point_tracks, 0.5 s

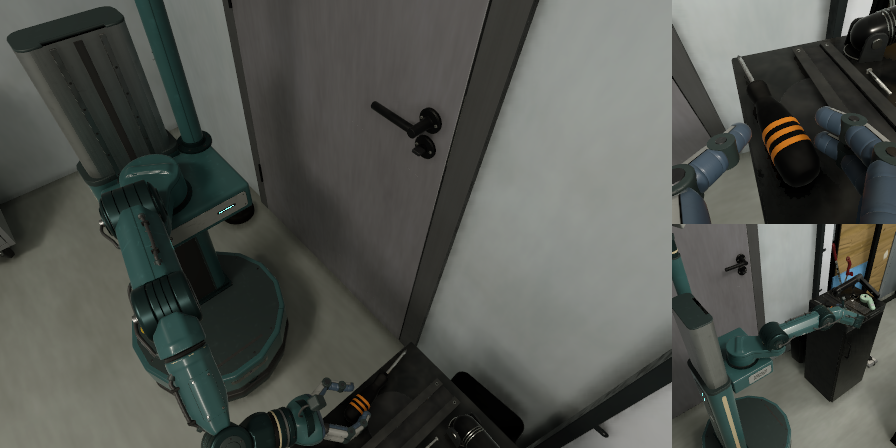R 33 314 749, 86 -7 50, 40 71 -58, 42, tips 0 -29 122, 10 27 123, -10 27 123. Camera 1594, 0 -64 -77
0: (291.3, 423.5, 0.688)
1: (346.5, 386.1, 0.767)
2: (361.5, 419.6, 0.731)
3: (0.000, -0.029, 0.122)
4: (0.010, 0.027, 0.123)
5: (-0.010, 0.027, 0.123)

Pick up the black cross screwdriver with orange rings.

0: (291.6, 425.7, 0.698)
1: (345.3, 387.0, 0.778)
2: (361.6, 423.2, 0.739)
3: (0.000, -0.031, 0.122)
4: (0.010, 0.030, 0.123)
5: (-0.010, 0.030, 0.123)
